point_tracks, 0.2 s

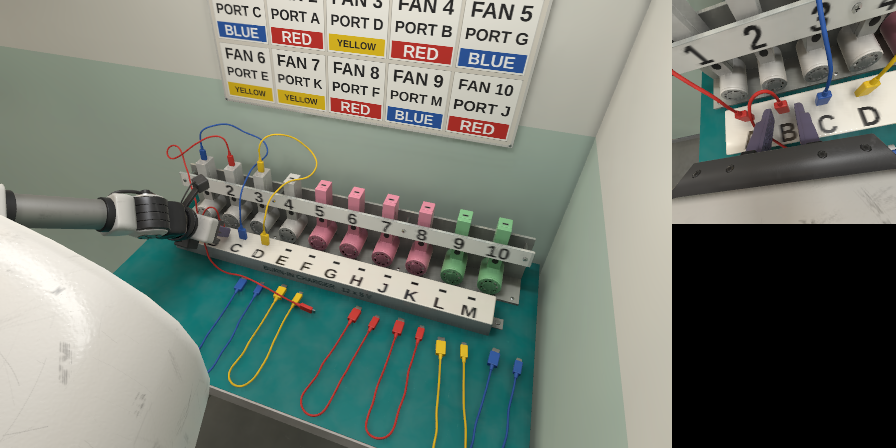R -256 13 968, 27 11 96, 93 24 -29, 30. Base. Camera 691, -1 -76 -65
0: (183.1, 222.6, 0.853)
1: (206.5, 226.1, 0.975)
2: (226.1, 231.6, 0.961)
base: (0.000, 0.000, 0.000)

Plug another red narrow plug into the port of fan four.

0: (179.8, 222.2, 0.844)
1: (203.8, 225.8, 0.966)
2: (223.5, 231.4, 0.952)
